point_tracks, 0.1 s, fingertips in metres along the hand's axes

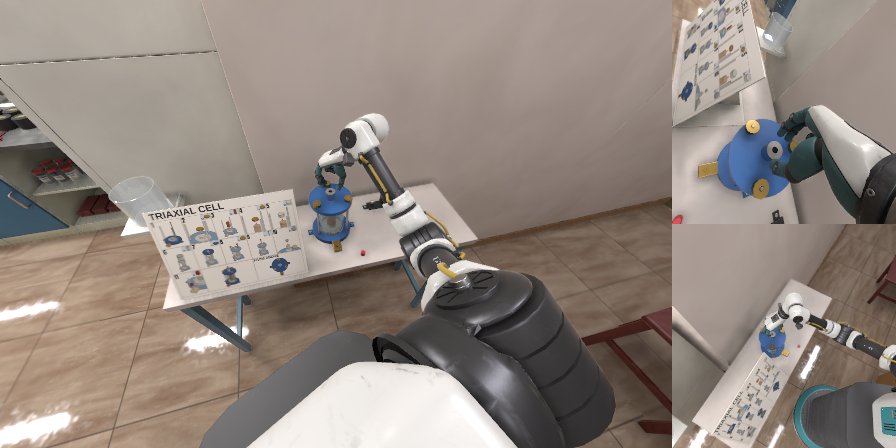R -16 -128 725, 0 64 77, -92 -30 25, 37, tips 15 21 124, 24 72 125, 6 73 125, -10 40 66, -22 39 59. Base. Head -35 50. Camera 714, 0 -64 -77
0: (329.4, 150.5, 0.633)
1: (338.2, 185.8, 0.718)
2: (322.1, 181.3, 0.732)
3 thumb: (0.015, 0.021, 0.124)
4 index: (0.024, 0.072, 0.125)
5 middle: (0.006, 0.073, 0.125)
6 ring: (-0.010, 0.040, 0.066)
7 little: (-0.022, 0.039, 0.059)
base: (0.000, 0.000, 0.000)
head: (-0.618, 0.869)

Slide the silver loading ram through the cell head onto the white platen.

0: (343.0, 143.9, 0.649)
1: (349.4, 180.1, 0.731)
2: (334.9, 174.1, 0.751)
3 thumb: (0.015, 0.020, 0.124)
4 index: (0.024, 0.072, 0.126)
5 middle: (0.006, 0.072, 0.125)
6 ring: (-0.010, 0.041, 0.066)
7 little: (-0.021, 0.039, 0.059)
